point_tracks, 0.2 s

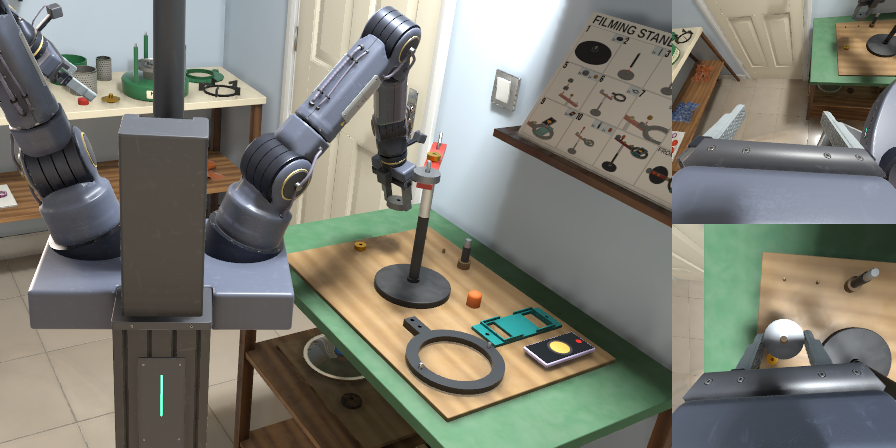R 153 -59 1941, 13 76 64, 66 41 -63, 55. L -553 -307 1691, 47 38 80, 54 58 -60, 110. Base. Camera 1717, 10 -89 -44
0: (392.5, 159.9, 1.865)
1: (386.0, 193.4, 1.965)
2: (407.7, 205.3, 1.917)
10: (35.4, 49.2, 1.596)
11: (89.1, 95.1, 1.652)
12: (68.2, 66.4, 1.730)
base: (0.000, 0.000, 0.000)

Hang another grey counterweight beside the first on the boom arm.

0: (387.8, 140.5, 1.828)
1: (383.1, 176.2, 1.925)
2: (400.9, 187.2, 1.882)
10: (35.3, 49.3, 1.596)
11: (89.0, 95.1, 1.652)
12: (68.1, 66.3, 1.730)
